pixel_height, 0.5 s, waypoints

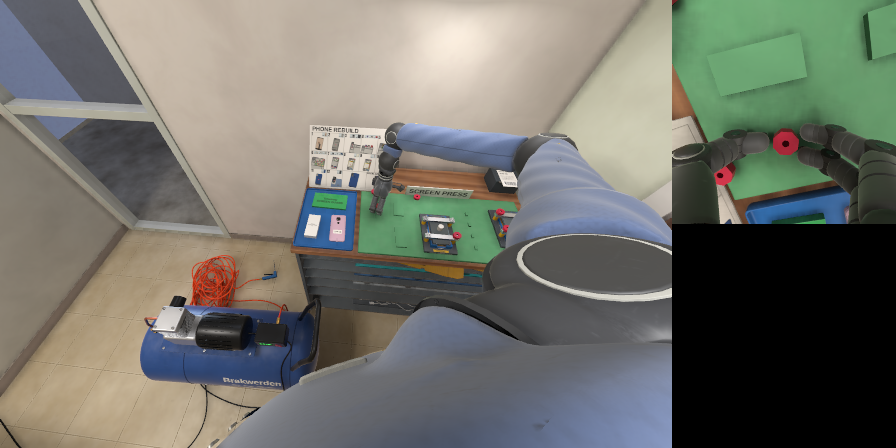R 197 859 766, 0 100 1, -41 0 -91, 34, tips 0 -29 159, 15 28 160, -15 27 160. Base. Head -28 52. Camera 878, 0 79 61, 100 0 0

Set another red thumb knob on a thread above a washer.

R378206019500500500487t500505500i500494500m500495500 B500500500 E500500
